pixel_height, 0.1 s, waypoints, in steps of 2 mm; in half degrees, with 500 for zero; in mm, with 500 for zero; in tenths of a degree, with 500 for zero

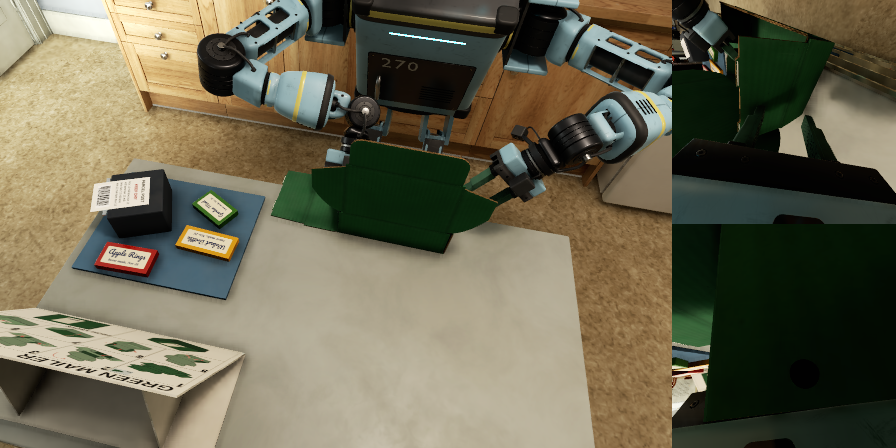R 43 786 617, -17 69 -70, 97 1 -23, 2. L 307 705 586, -69 72 -9, 73 67 -15, 52. Base. Camera 1714, 3 81 59, 100 -3 0

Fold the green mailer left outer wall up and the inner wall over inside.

R342209461498498502498 L458204498498498500500 B500500500
